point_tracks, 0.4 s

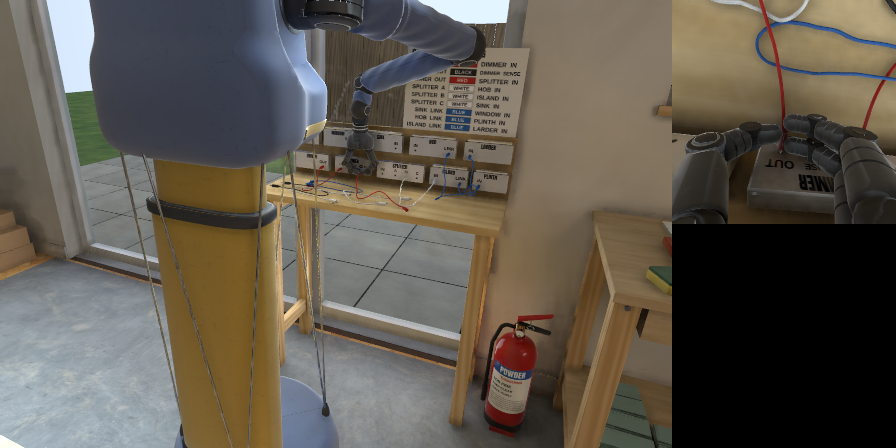R 99 -208 1832, 2 89 45, -94 -14 32, 1, tips 0 -13 159, 15 8 160, -15 11 161. Camera 1377, 1 -93 -37
0: (359.2, 144.3, 1.779)
1: (361.4, 172.9, 1.829)
2: (356.6, 172.3, 1.836)
3: (0.000, -0.013, 0.159)
4: (0.015, 0.008, 0.160)
5: (-0.015, 0.011, 0.161)

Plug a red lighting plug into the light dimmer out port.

0: (359.9, 143.9, 1.786)
1: (362.0, 172.3, 1.837)
2: (357.4, 171.8, 1.843)
3: (0.000, 0.003, 0.148)
4: (0.015, -0.004, 0.153)
5: (-0.015, -0.004, 0.152)
